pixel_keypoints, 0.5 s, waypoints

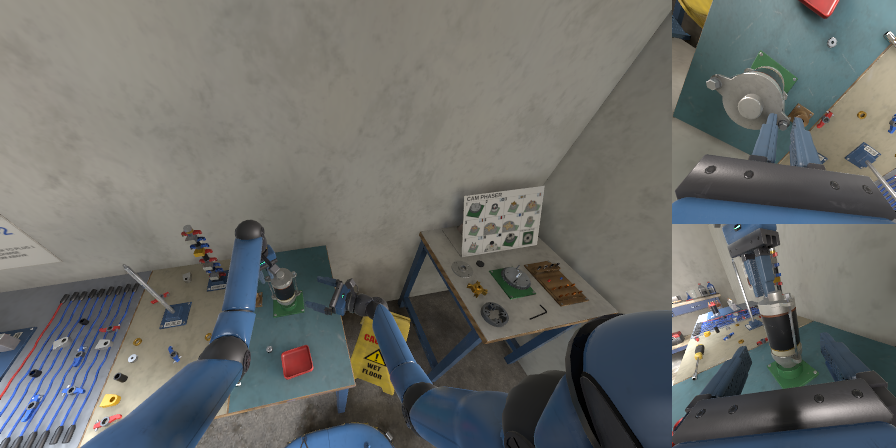R -75 243 859, -94 -17 30, 33 -66 67, 94. L -244 183 837, 0 71 70, -81 41 -41, 21. Base. Camera 939, 0 -71 -70

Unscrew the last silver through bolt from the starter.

R510612500 L422545500425573518434580481 B500500500
